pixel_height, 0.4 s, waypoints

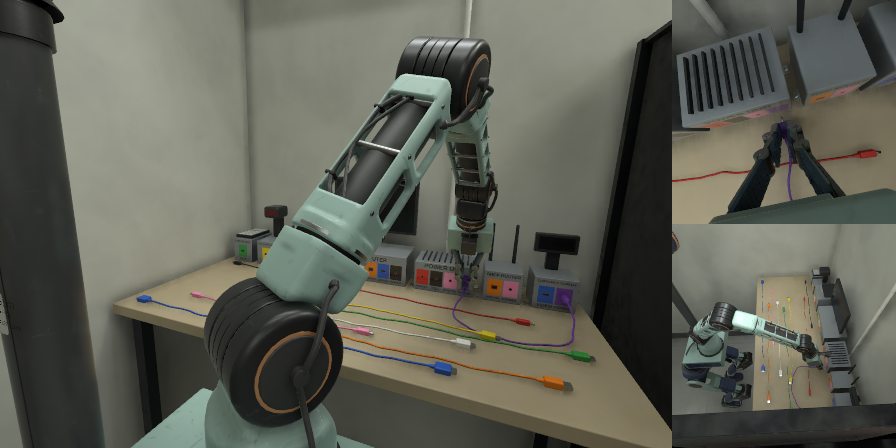R 340 304 811, 16 91 38, 92 0 -39, 11. Base. Camera 363, 0 19 98, 100 -2 0

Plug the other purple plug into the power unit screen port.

R464278060494501502489
